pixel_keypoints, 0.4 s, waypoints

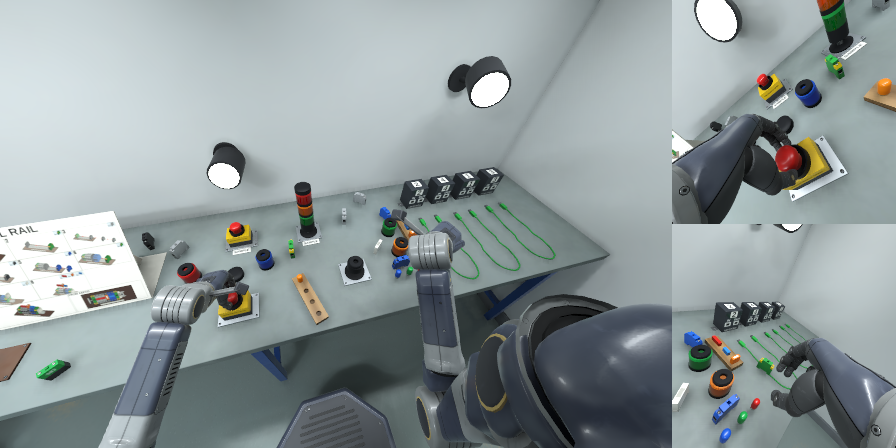R 271 55 639, 7 39 92, 78 -60 20, 28, tips 15 26 124, 24 68 125, 7 69 125, -10 40 66, -21 39 59. L -310 211 654, 0 68 73, 26 71 -66, 32, tips 14 -22 124, 24 -69 125, 6 -69 125, -10 -43 56, -22 -42 51. Base. Camera 1517, 0 -68 -73

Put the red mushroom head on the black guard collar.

R609504500588533501598521499t500500500i500500499m500500500r500500500l500500500 L377575503389614511399599493t502477494i499513497m500511497r500500500l501501501
